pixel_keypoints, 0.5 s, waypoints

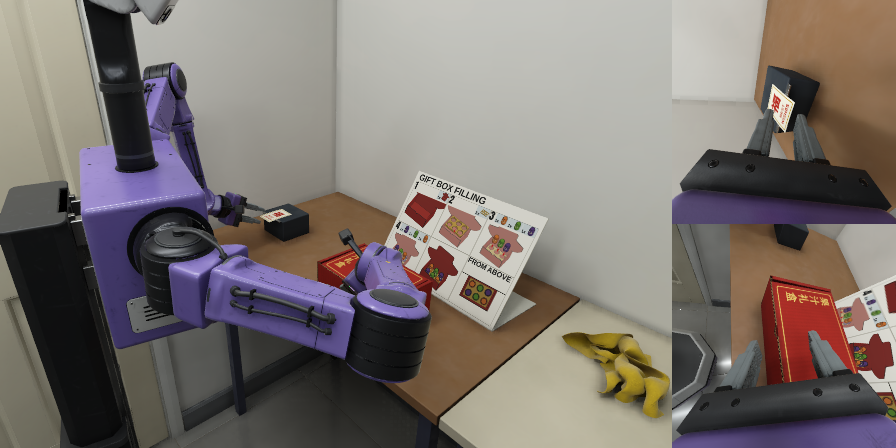R 49 125 1065, -17 22 96, 68 -68 27, 66. L -253 -30 1469, 66 16 73, -31 95 8, 30. Base. Camera 1565, 1 -90 -43

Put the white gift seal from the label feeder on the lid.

R532568499 L388477509417496509421474507 B500500500
